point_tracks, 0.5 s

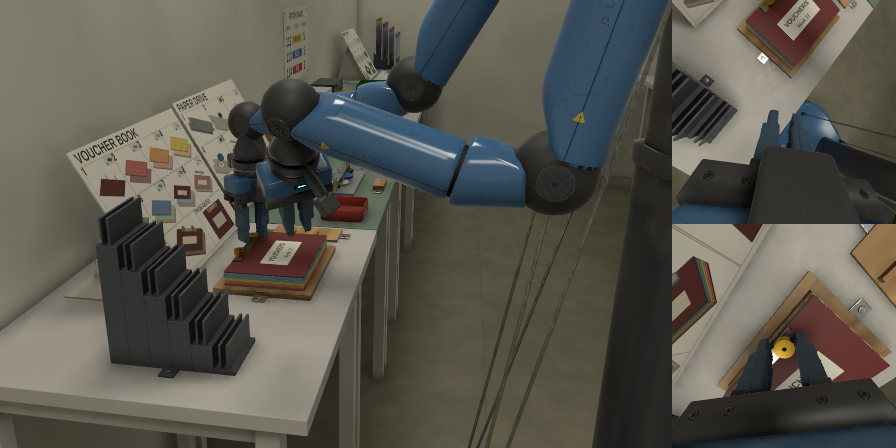R -165 18 1350, 0 94 34, 77 -21 60, 32. L -58 -3 1008, -2 62 79, 93 -27 23, 16. Base. Camera 533, 0 -94 -34
0: (249.4, 173.9, 1.309)
1: (240.8, 235.1, 1.335)
2: (262.8, 229.3, 1.366)
10: (293.0, 166.0, 0.914)
11: (307.0, 217.9, 1.012)
12: (284.3, 224.4, 1.004)
base: (0.000, 0.000, 0.000)

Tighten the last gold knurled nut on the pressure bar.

0: (249.2, 173.9, 1.310)
1: (242.9, 232.3, 1.350)
2: (260.9, 232.1, 1.351)
10: (293.0, 166.0, 0.914)
11: (307.0, 217.8, 1.012)
12: (284.3, 224.3, 1.004)
